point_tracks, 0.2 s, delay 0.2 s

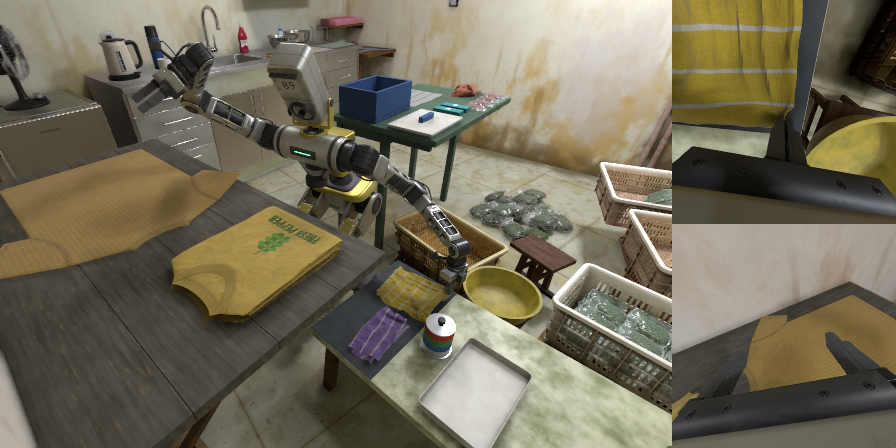R -539 -334 956, -74 66 -12, -54 -47 69, 110. L 441 260 1349, 2 82 57, 79 -36 50, 2. Base. Camera 1003, -2 -83 -56
0: (174.0, 75.2, 0.971)
1: (143.0, 107.5, 0.911)
2: (135.9, 96.5, 1.001)
10: (453.8, 266.5, 1.281)
11: (450.1, 288.5, 1.355)
12: (446.6, 291.1, 1.344)
base: (0.000, 0.000, 0.000)

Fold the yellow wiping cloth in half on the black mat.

0: (174.0, 75.3, 0.971)
1: (143.0, 107.5, 0.911)
2: (135.9, 96.5, 1.001)
10: (455.0, 266.0, 1.284)
11: (453.1, 286.6, 1.363)
12: (445.7, 291.9, 1.340)
